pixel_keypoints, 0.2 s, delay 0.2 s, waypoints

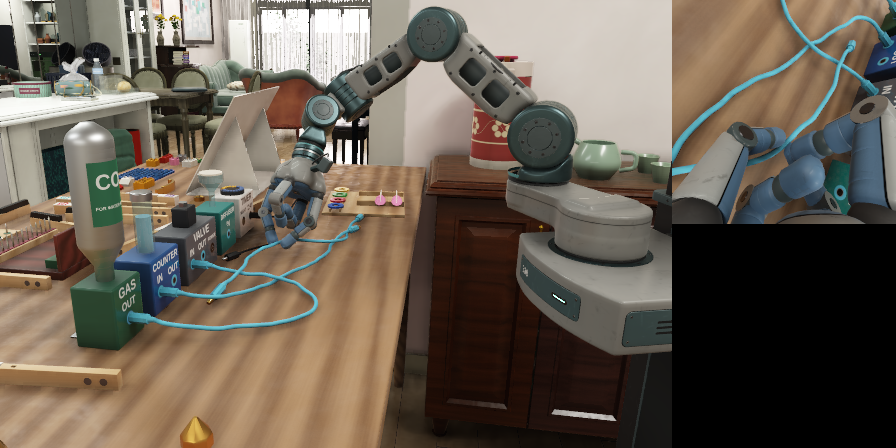R -103 27 1093, -27 92 -26, -93 -19 31, 5, tips 0 -11 158, 21 0 125, 0 13 159, 23 0 99. Base. Camera 380, 0 -96 -29

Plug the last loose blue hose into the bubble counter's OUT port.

R464437500451525502442522501t500501500i500500500m500499499r500500499 B500500500
